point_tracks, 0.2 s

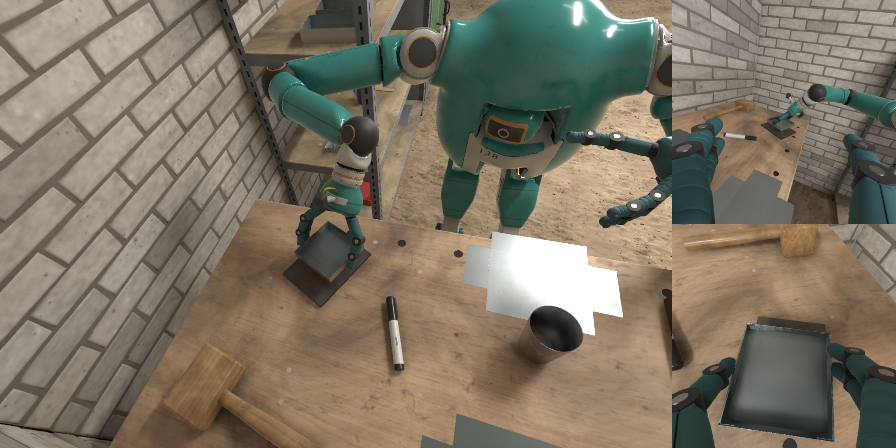R -20 51 702, -27 90 35, -83 -40 39, 100, tips 0 -61 145, 12 55 147, -12 58 146. L 386 -74 507, -98 11 18, 0 -87 50, 126, tips 0 75 145, 12 -74 147, -12 -74 147. Camera 640, -14 -60 -79
0: (341.3, 193.6, 0.660)
1: (350.0, 260.5, 0.678)
2: (302.1, 235.5, 0.725)
3: (0.000, -0.061, 0.145)
4: (0.012, 0.055, 0.147)
5: (-0.012, 0.058, 0.146)
10: (688.1, 162.0, 0.486)
11: (576.7, 137.0, 0.544)
12: (614.5, 215.3, 0.471)
13: (0.000, 0.075, 0.145)
14: (0.012, -0.074, 0.147)
15: (-0.012, -0.074, 0.147)

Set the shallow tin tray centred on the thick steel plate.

0: (340.3, 198.9, 0.668)
1: (348.4, 264.5, 0.687)
2: (302.2, 240.1, 0.733)
3: (0.000, -0.059, 0.146)
5: (-0.012, 0.055, 0.147)
10: (688.0, 162.1, 0.486)
11: (576.7, 137.1, 0.544)
12: (614.4, 215.4, 0.471)
